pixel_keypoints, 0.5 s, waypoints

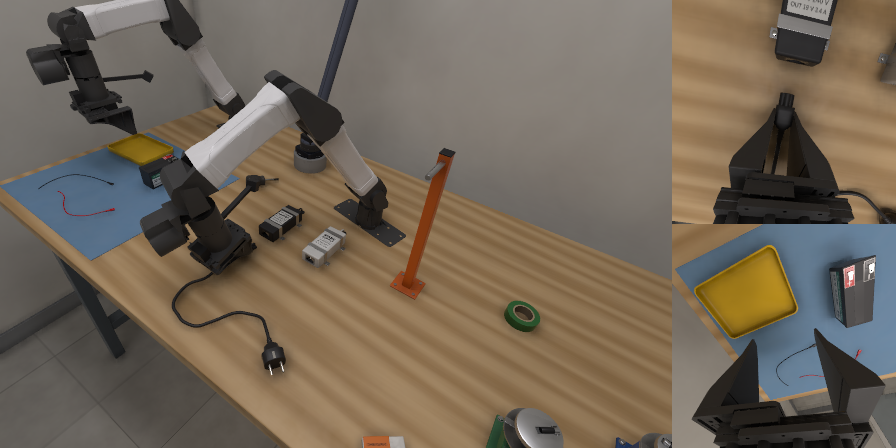R -561 -264 988, -3 75 66, 73 46 -50, 75. L -200 51 808, 5 56 82, 82 45 -36, 22. Camera 1388, 8 -77 -64

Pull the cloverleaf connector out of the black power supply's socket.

L392484496418542492398524499
